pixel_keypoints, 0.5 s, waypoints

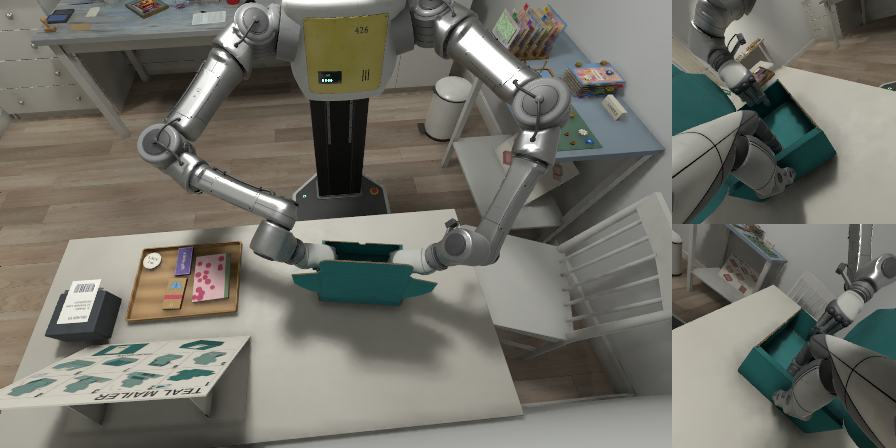R -38 125 895, 2 53 85, 100 -8 3, 0, tips 17 40 133, 18 59 133, 7 49 65, -11 47 60. L 178 135 880, 1 51 86, 100 6 -5, 0, tips 17 -39 133, 18 -58 133, 7 -49 69, -11 -46 61. Base. Camera 873, -1 -52 -86

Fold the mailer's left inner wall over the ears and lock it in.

R482538512482566511488565511t503529486i505474486m500499503r500500500 L570545505567572504560571504t494482493i502513493m500500499r500499499 B500500500
